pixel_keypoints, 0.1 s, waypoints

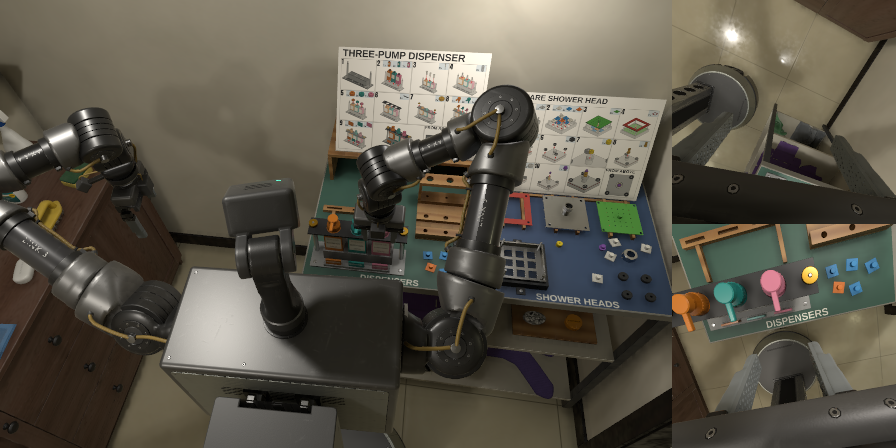R 104 30 1177, 8 47 88, 99 9 -13, 54. L -447 -27 1152, 5 59 81, -5 -81 59, 110. Base. Camera 2057, -6 -59 -81

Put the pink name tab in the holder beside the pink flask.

done
